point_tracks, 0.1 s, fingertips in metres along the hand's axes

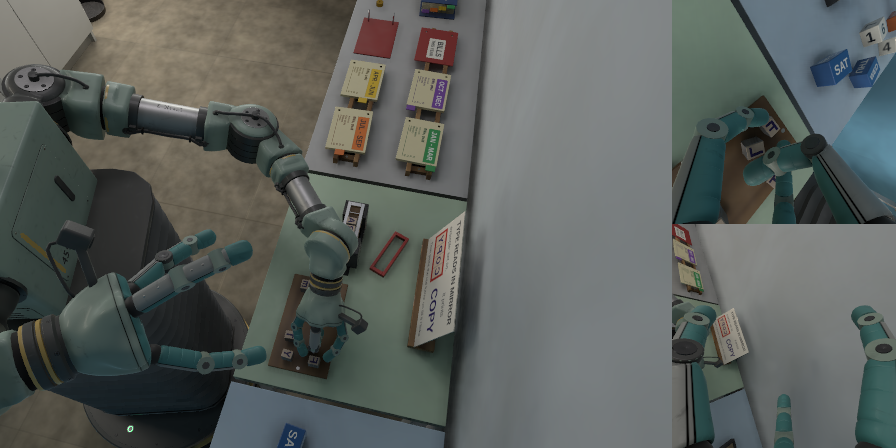R -107 60 466, 86 -31 42, 52 52 -68, 142, tips 0 -82 147, 71 41 147, -71 41 147. L -42 257 895, -14 93 34, -17 32 -93, 38, tips 0 -28 102, 23 -14 146, -23 -13 147. Camera 959, 0 -51 -86
0: (103.1, 330.1, 0.416)
1: (203.7, 238.7, 0.521)
2: (262.4, 337.6, 0.411)
3 thumb: (0.000, -0.082, 0.147)
4 index: (0.071, 0.041, 0.147)
5 middle: (-0.071, 0.041, 0.147)
10: (321.6, 301.5, 0.854)
11: (310.0, 364.4, 0.868)
12: (316.4, 346.8, 0.922)
13 thumb: (0.000, -0.028, 0.102)
14 index: (0.023, -0.014, 0.146)
15 middle: (-0.023, -0.013, 0.147)

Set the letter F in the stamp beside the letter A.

0: (103.0, 330.1, 0.416)
1: (203.7, 238.8, 0.521)
2: (262.3, 337.5, 0.411)
10: (319.9, 306.9, 0.863)
11: (308.5, 369.1, 0.876)
12: (314.9, 351.3, 0.931)
14 index: (0.024, -0.013, 0.147)
